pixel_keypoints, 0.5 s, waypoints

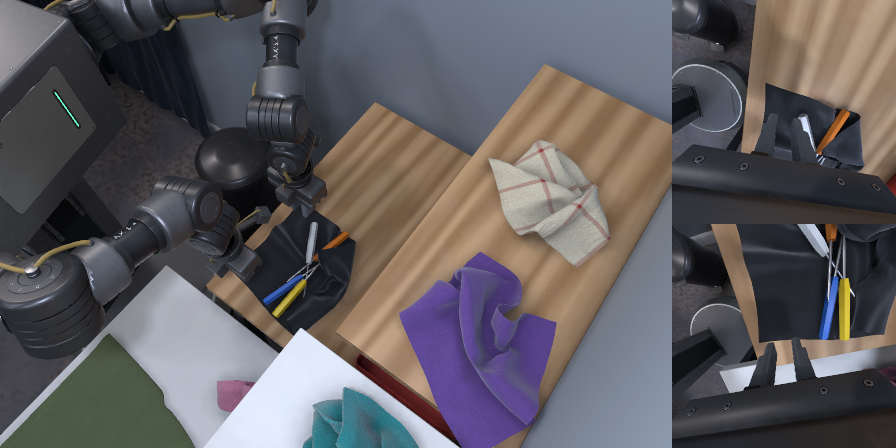R -183 88 1072, 8 40 91, 80 53 -30, 22. L -72 -35 1138, 3 47 88, 79 53 -30, 20. Base. Camera 1842, -3 -47 -88

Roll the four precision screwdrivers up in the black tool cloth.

R401521546405553538419568540 L459440537471492534457477534 B500500500
